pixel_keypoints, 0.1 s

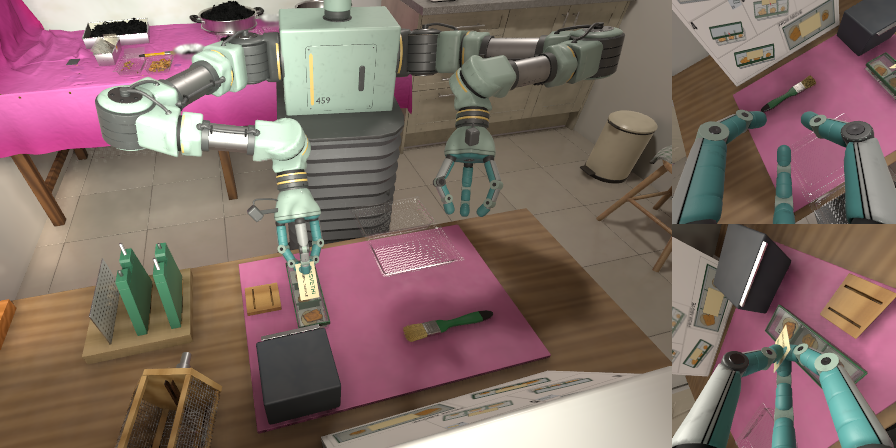R -60 82 782, 14 99 5, -18 -3 98, 0, tips 0 -9 146, 6 3 146, -6 3 146. L 243 -30 763, -8 100 1, -97 -7 -24, 46, tips 0 31 147, 27 -16 147, -27 -15 147. Base. Camera 688, 1 -74 -67

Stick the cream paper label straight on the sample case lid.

R459477513469570509467567515t500509495i487493492m513493492 L632380499611472499645477500t500500500i500500500m500500500 B500500500
